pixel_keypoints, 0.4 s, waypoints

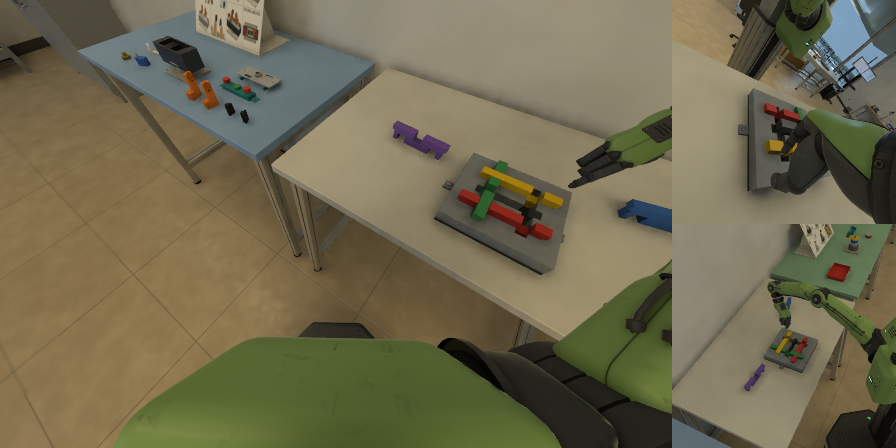R 522 -91 469, -8 41 91, -93 29 -21, 19, tips 15 23 124, 15 71 126, 6 43 74, -10 40 66. Base. Camera 1293, 0 -51 -86

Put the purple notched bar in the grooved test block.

R826367500751429499740435502t500500500i500499500m500500500r500500500 B500500579
